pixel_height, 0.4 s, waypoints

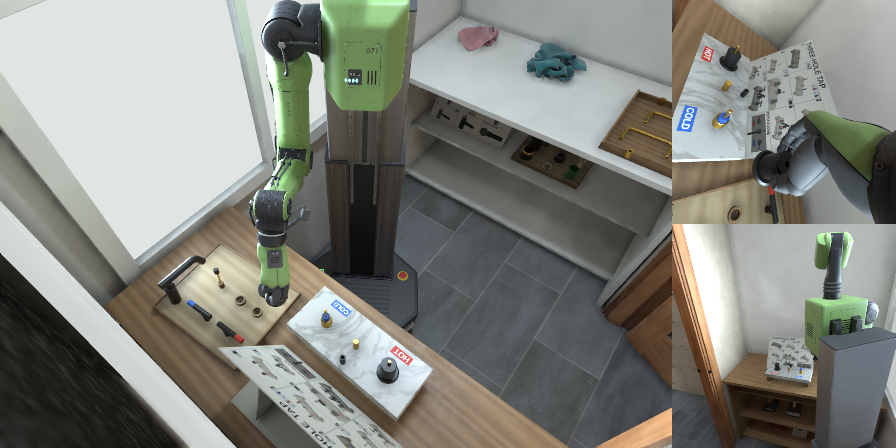R -179 934 537, -27 96 4, 22 10 -97, 31, tips 15 23 124, 24 69 125, 7 69 126, -11 43 56. Camera 1160, -3 79 62, 100 3 0

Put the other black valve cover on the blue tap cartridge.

R292294227500489500485t501517496i499492498m500490497r500500500
